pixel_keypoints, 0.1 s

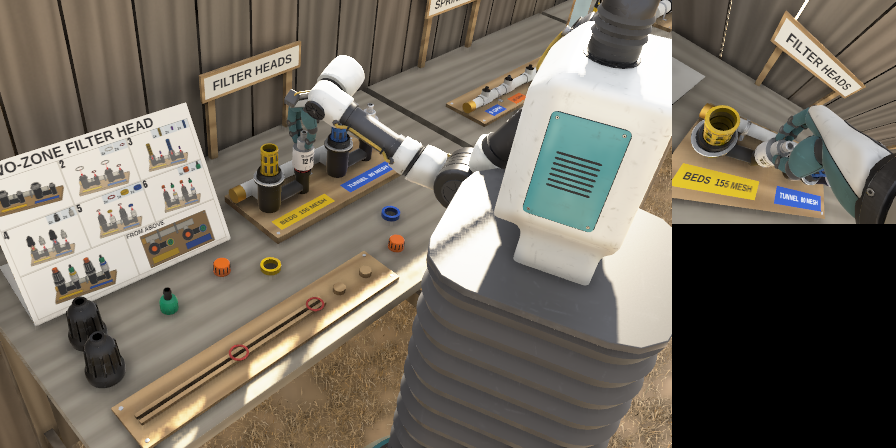R -73 -185 1493, -7 77 64, -56 -56 61, 20, tips 14 28 124, 23 62 125, 6 64 125, -10 43 56, -22 42 51. Base. Camera 987, 6 -76 -65

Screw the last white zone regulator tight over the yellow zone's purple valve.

R468302501467379503465370499t505527490i498485494m500487495r500500500l500500500 B500500500
